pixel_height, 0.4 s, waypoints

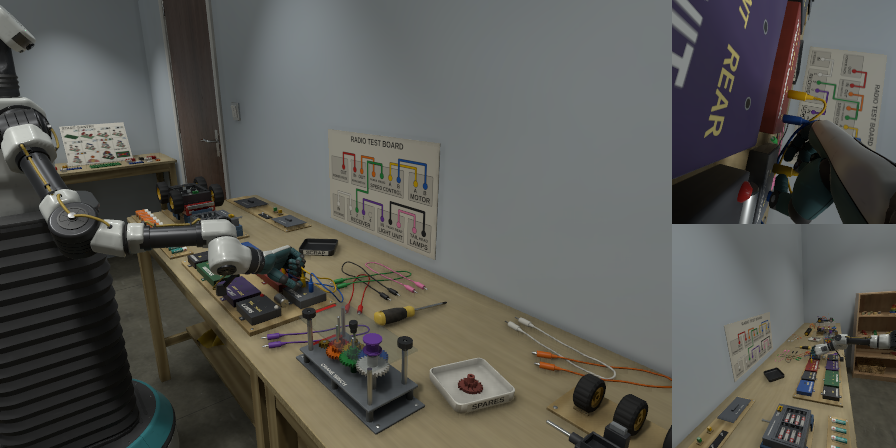R -91 487 1035, 84 54 -8, 14 -8 99, 8, tips 17 30 106, 18 64 108, 6 43 74, -10 40 66, -21 39 60. Base. Camera 533, -1 31 95, 100 3 0

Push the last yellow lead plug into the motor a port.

R302275065500500500499t500500500i500500500m499500500r500500500l500500500 B500500500
